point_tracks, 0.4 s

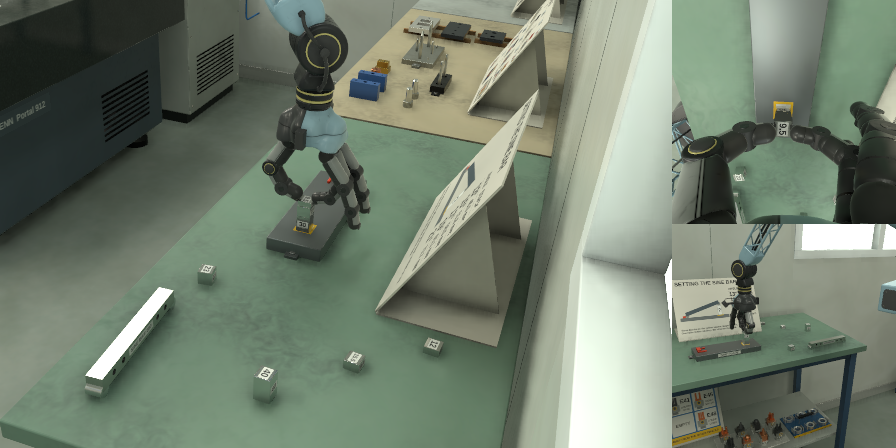R -49 -43 1301, -8 86 50, 95 22 -23, 16, tips 0 -22 158, 30 95 176, 0 17 160, -30 95 176. Base. Camera 709, 8 -86 -51
0: (310.8, 134.8, 1.241)
1: (296.8, 196.1, 1.305)
2: (316.4, 200.5, 1.297)
3: (0.000, -0.022, 0.158)
4: (0.030, 0.095, 0.176)
5: (0.000, 0.017, 0.160)
6: (-0.030, 0.095, 0.176)
base: (0.000, 0.000, 0.000)

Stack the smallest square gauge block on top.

0: (310.8, 134.8, 1.241)
1: (274.6, 191.2, 1.315)
2: (339.1, 205.7, 1.288)
3: (0.000, -0.071, 0.180)
4: (0.030, 0.091, 0.178)
5: (0.000, 0.065, 0.182)
6: (-0.030, 0.091, 0.178)
